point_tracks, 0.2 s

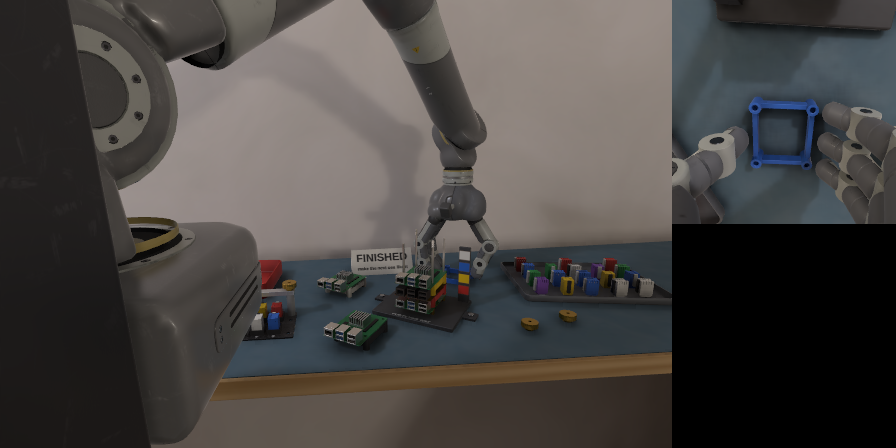R 254 88 796, 4 97 22, -84 -9 54, 64, tips 0 -45 176, 30 43 178, 0 42 178, -30 44 178. Base. Camera 310, -4 -97 -23
0: (455.7, 209.1, 0.769)
1: (474.6, 267.2, 0.773)
2: (434.8, 261.5, 0.818)
3: (0.000, -0.045, 0.176)
4: (0.030, 0.043, 0.178)
5: (0.000, 0.042, 0.178)
6: (-0.030, 0.044, 0.178)
base: (0.000, 0.000, 0.000)

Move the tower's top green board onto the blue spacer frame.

0: (455.6, 192.9, 0.760)
1: (477.8, 252.2, 0.761)
2: (431.8, 246.6, 0.813)
3: (0.000, -0.051, 0.176)
4: (0.030, 0.049, 0.178)
5: (0.000, 0.048, 0.178)
6: (-0.030, 0.050, 0.178)
